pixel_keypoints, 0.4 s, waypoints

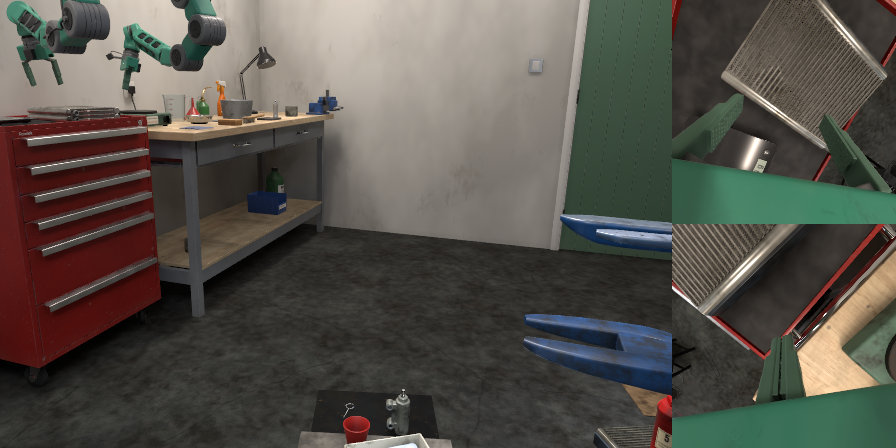R -909 -572 2272, -19 98 6, -56 -16 81, 0. L -1114 -547 2030, 8 87 49, 99 0 -16, 104. Base. Camera 830, 1 -97 -26

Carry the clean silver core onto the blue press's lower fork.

R277269485273311481270310478 L184258469209307460190305482 B500500500
